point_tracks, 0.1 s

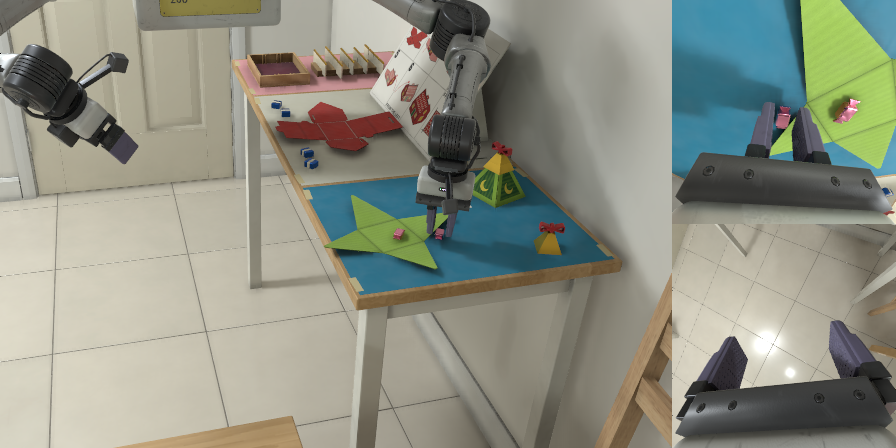R -374 -138 1236, 28 39 87, 78 43 -45, 94. L 191 2 1387, -4 86 51, -97 -16 20, 23. Camera 739, 4 -86 -51
0: (59.6, 97.7, 1.131)
1: (81.6, 124.5, 1.262)
2: (127.3, 151.2, 1.211)
10: (447.4, 164.7, 1.325)
11: (428.0, 221.9, 1.391)
12: (451.8, 225.8, 1.382)

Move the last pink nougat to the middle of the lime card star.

0: (59.1, 97.6, 1.131)
1: (81.2, 124.4, 1.262)
2: (126.8, 151.1, 1.211)
10: (444.9, 174.3, 1.335)
11: (426.0, 230.8, 1.401)
12: (449.7, 234.6, 1.392)
